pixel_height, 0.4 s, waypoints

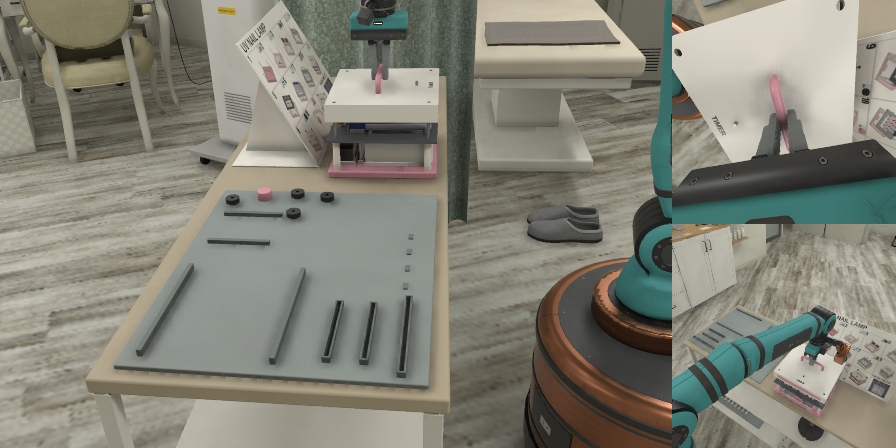R 70 426 1399, 0 100 0, -99 0 13, 11. Camera 610, -2 48 87, 100 5 0

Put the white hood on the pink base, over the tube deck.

R380078173500500500489
